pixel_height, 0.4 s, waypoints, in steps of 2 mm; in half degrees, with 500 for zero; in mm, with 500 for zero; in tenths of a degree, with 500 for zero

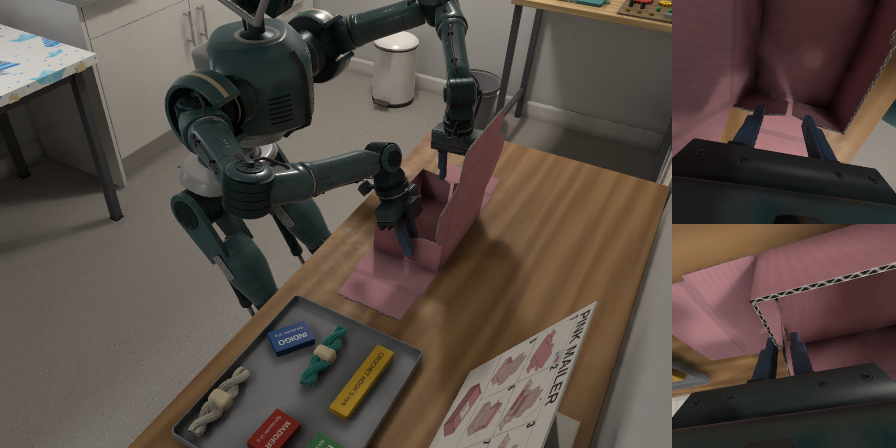R 157 837 964, 32 92 -20, 53 0 85, 19. L 276 797 1163, 7 100 -4, -85 8 52, 53. Base. Camera 1682, 0 63 78, 100 0 0

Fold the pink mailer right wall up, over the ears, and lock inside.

R411236437501500503501 L455179439499500499499 B500500500
